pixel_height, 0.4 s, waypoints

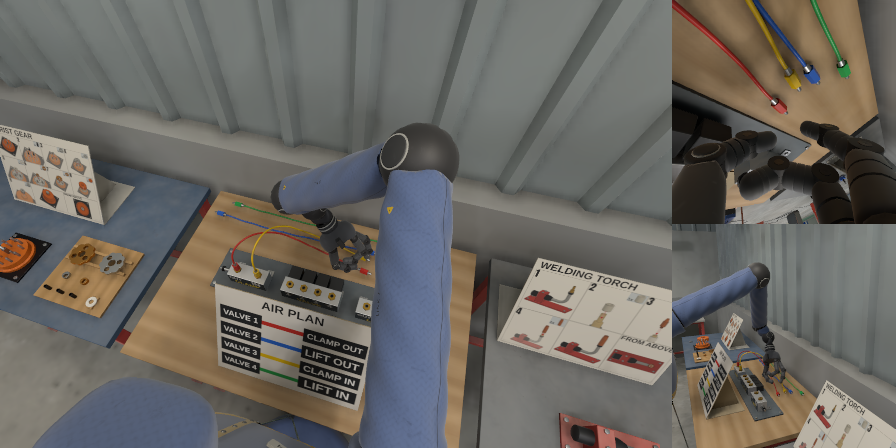R 63 978 494, 51 83 -24, 82 -39 41, 0, tips 0 -20 169, 15 30 178, -15 -25 119. Base. Camera 1063, -1 84 55, 100 1 0

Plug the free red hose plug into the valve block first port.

R361271021501496498501t500499501i500500500m500500500 B500500500
